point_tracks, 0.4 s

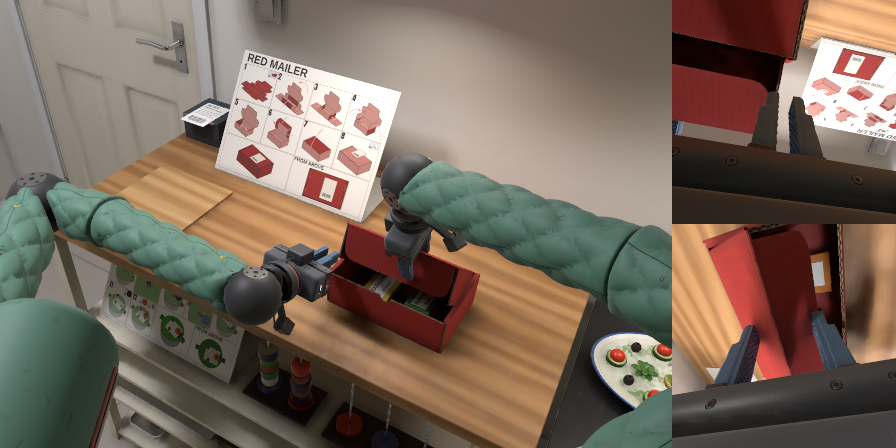R 139 62 1033, 14 59 80, -52 73 -44, 53. L -15 57 1067, 53 -25 81, -82 -38 42, 12. Base. Camera 817, 4 -79 -61
0: (411.9, 217.6, 0.937)
1: (423.9, 242.9, 1.049)
2: (404.7, 274.5, 1.017)
10: (286.8, 276.3, 0.970)
11: (319.3, 251.1, 1.074)
12: (333.8, 258.3, 1.060)
base: (0.000, 0.000, 0.000)

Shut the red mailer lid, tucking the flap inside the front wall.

0: (401.5, 241.9, 0.937)
1: (418.4, 255.8, 1.051)
2: (399.8, 290.1, 1.027)
10: (256.5, 260.7, 0.979)
11: (291.7, 237.2, 1.083)
12: (305.7, 244.2, 1.070)
